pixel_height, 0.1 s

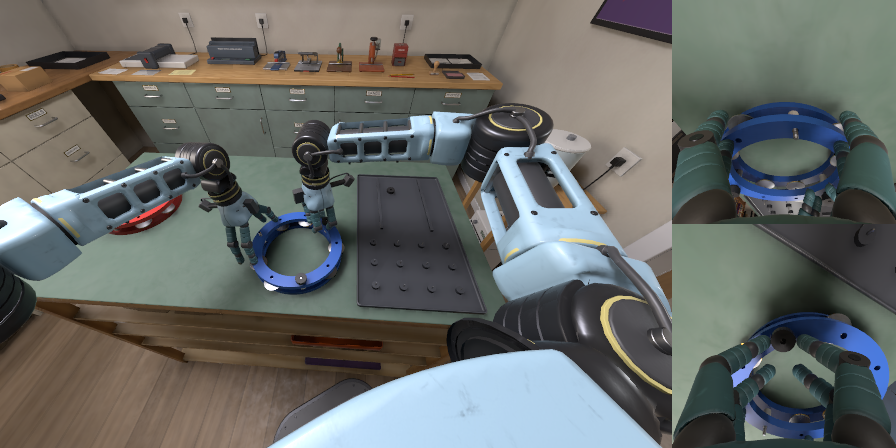R -44 440 388, -1 100 1, 41 1 -91, 26, tips 18 -21 131, 19 21 130, -19 17 130, -19 -18 130. L -196 450 346, 21 98 -4, 20 0 98, 112, tips 19 66 131, 19 -66 131, -19 -66 131, -19 66 131. Base. Head -26 49. Camera 497, 0 76 65, 100 0 0

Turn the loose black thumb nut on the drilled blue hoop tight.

R321224056500420499501t501500500i500500500m500504501r500498501 L258239036500499502500m500516504r500489503
